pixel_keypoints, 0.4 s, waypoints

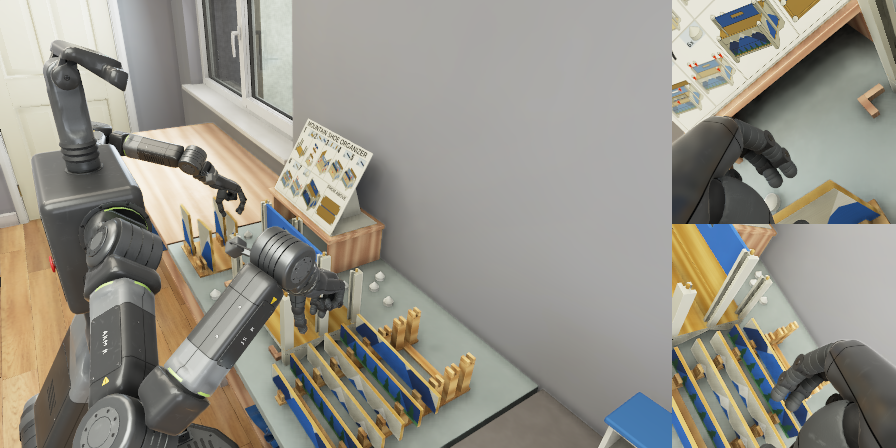R -46 168 837, -4 87 49, 47 -42 78, 36, tips 15 22 124, 24 72 126, 6 72 125, -10 40 66, -21 39 59. L -349 -42 1559, -4 87 49, -84 23 -48, 36, tips 15 -21 124, 24 -72 126, 6 -72 125, -10 -40 66, -21 -39 60. Base. Camera 1719, 4 -87 -49

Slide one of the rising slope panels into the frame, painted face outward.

R474556500465653497482624502t500500500i500500500m500500500r500500500l500500500 L393435504388485505402481502t500494500i500506500m500504500r500500500l500500500 B500500500
